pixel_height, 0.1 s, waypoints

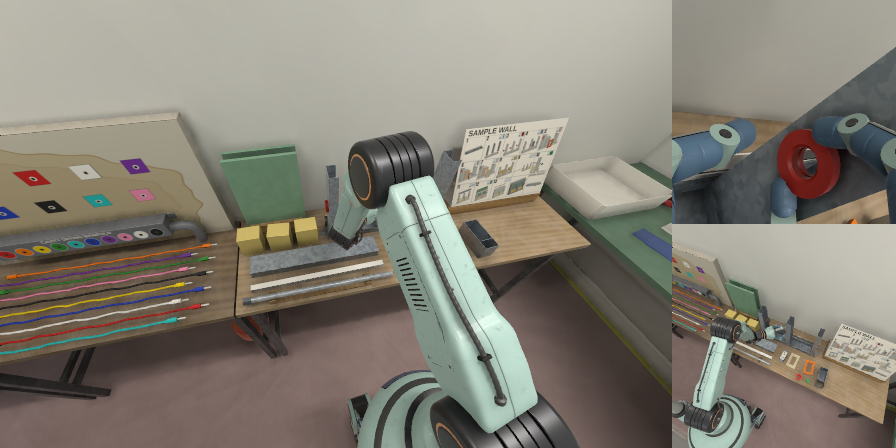R 145 609 631, 48 25 84, 87 -23 -43, 42, tips 0 -29 146, 26 14 147, -26 15 147. Base. Head -12 50. Camera 759, 0 77 64, 100 0 0

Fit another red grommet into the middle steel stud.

R374197150500500500490t500494500i490503495m512502494 B500500500 E503500
